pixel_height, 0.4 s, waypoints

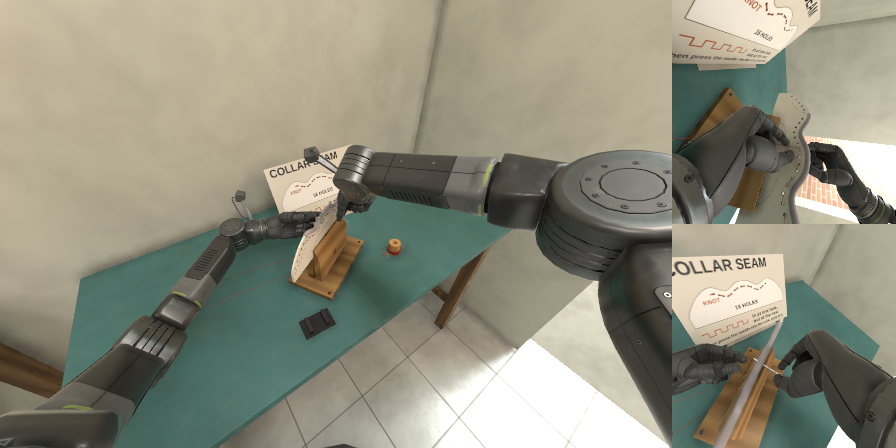R 8 388 496, -30 95 10, 44 5 90, 1, tips 15 35 124, 16 59 126, 7 44 74, -10 40 66, -21 39 59. L -66 407 519, 90 -36 -23, -40 -50 -77, 0, tips 15 -36 125, 16 -58 126, 6 -44 74, -9 -40 66, -22 -39 60. Base. Head 14 35. Camera 579, -1 65 76, 100 2 0

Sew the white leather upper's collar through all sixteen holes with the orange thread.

R335211192495498490501t500499500i500500500m500500500r500500500l500500500 L314214172500500500501t500501500i500500500m500500499r500500500l500500500 B500500500
